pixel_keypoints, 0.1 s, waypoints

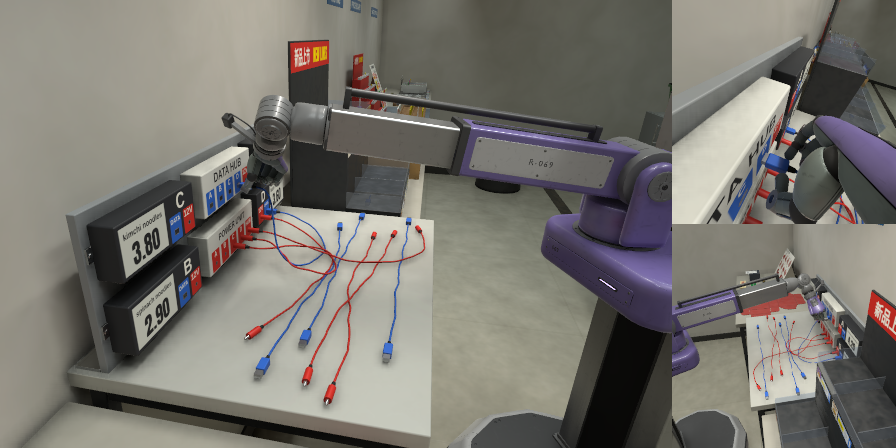R -196 -77 1028, -45 82 37, 20 -31 93, 4, tips 17 30 104, 18 65 104, 7 34 79, -8 29 73, -18 30 64. Base. Camera 1354, 2 -92 -39

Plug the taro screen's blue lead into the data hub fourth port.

R439381499417452503419449497t501505500i501496500m499502508r499502505l500502506 B500500500
